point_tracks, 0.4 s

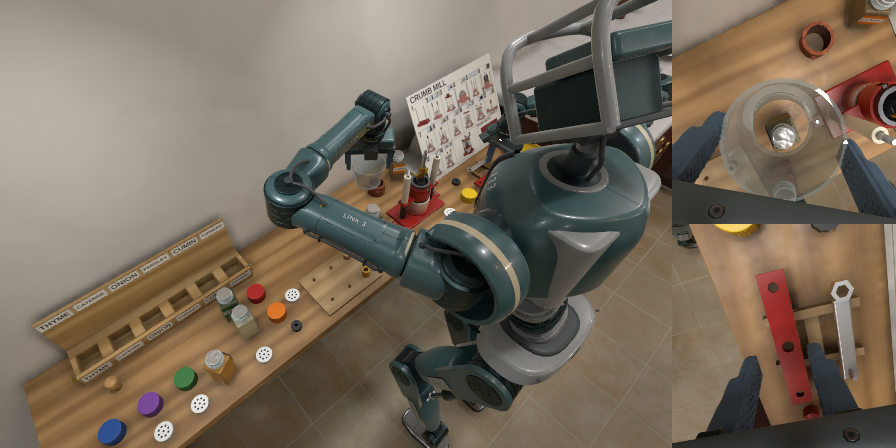R 520 -198 1239, 4 65 76, -61 -59 54, 40. L 86 -159 1006, 3 44 90, 100 -3 -2, 93. Base. Camera 905, -4 -65 -76
0: (505.4, 131.5, 1.148)
1: (502.1, 166.8, 1.223)
2: (486.9, 157.7, 1.255)
10: (369.7, 133.5, 0.898)
11: (388.9, 162.2, 1.005)
12: (346.0, 163.7, 1.007)
base: (0.000, 0.000, 0.000)

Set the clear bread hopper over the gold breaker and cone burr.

0: (505.4, 131.5, 1.148)
1: (502.2, 166.8, 1.223)
2: (486.9, 157.7, 1.255)
10: (402.5, 103.6, 0.878)
11: (419.0, 136.8, 0.983)
12: (375.8, 137.0, 0.989)
